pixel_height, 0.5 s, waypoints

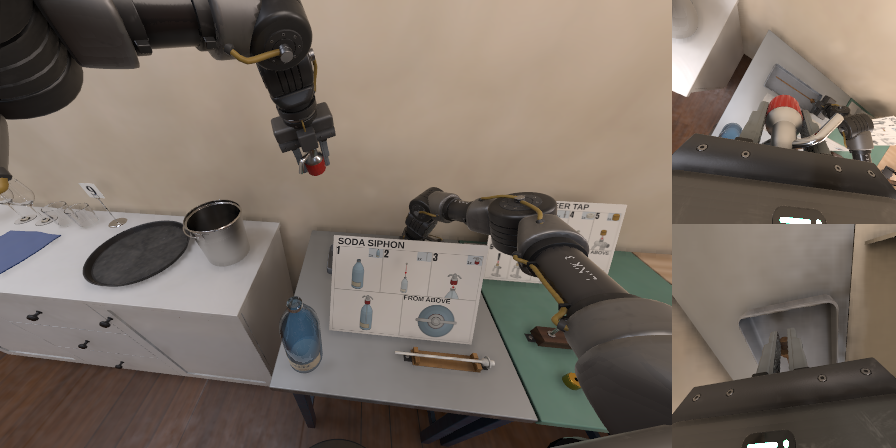R 262 651 572, -2 99 15, -10 15 -98, 11. L -49 224 485, 14 92 37, 95 -23 21, 43. Base. Camera 698, 0 64 77, 100 0 0

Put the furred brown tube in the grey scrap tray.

R403261025500500500516 L314162475500500500490 B500500500
